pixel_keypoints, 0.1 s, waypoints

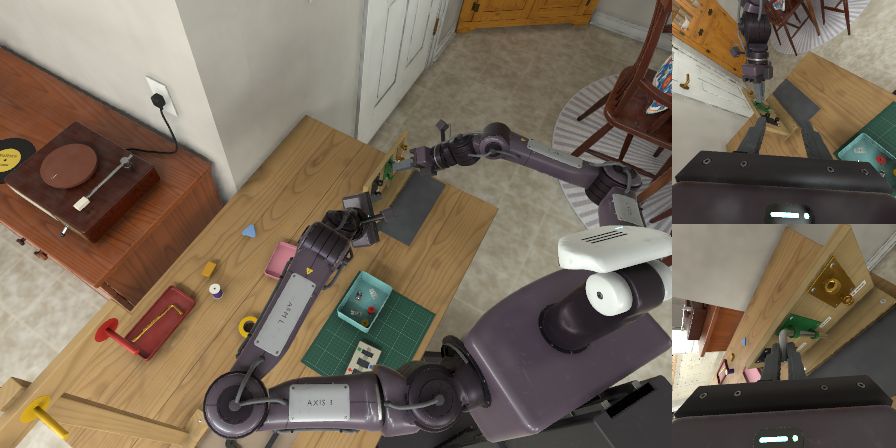R 181 -164 1264, -74 13 66, 67 8 74, 9. L 99 -29 1017, 48 -21 85, 22 97 11, 50. Base. Camera 1932, 1 -49 -87

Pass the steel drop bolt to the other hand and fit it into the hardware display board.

R597405510558418512563419507 L519496500 B500500500
